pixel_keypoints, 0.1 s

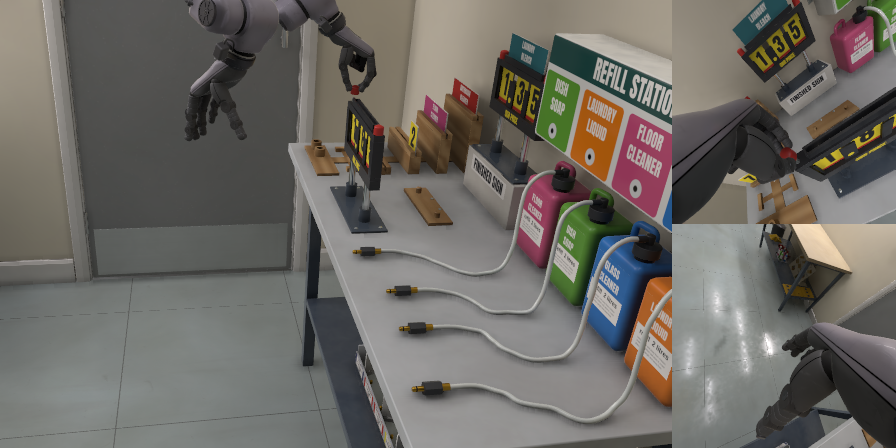R -221 -167 1260, 9 96 28, -85 -7 52, 96, tips 15 -12 123, 26 105 124, 5 106 125, -16 106 122, -40 102 103. L 45 -325 1608, -7 89 44, -98 3 -21, 13, tips 15 -33 124, 22 -61 125, 5 -61 125, -12 -42 56, -28 -40 51. Base. Camera 1453, 6 -89 -45

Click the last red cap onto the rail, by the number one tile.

R370265500 L521221502513297502521297501t501486496i499507498m500507497r500500500l500500500 B500500500
